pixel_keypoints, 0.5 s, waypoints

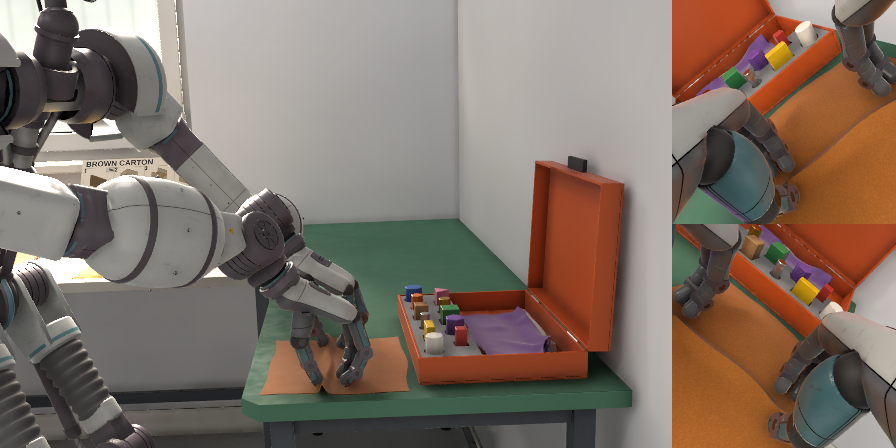R -10 237 1160, 5 98 18, 98 -8 18, 23, tips 21 36 153, 30 79 154, 6 80 155. L -7 207 1325, 6 98 18, -99 3 17, 16, tips 22 -41 152, 30 -76 153, 6 -80 153. Camera 461, -4 -98 -18

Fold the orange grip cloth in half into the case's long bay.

R488612500474724499509717501t500491501i500508501m500504500 L490573500479669502511668498t499518502i500490501m500494501
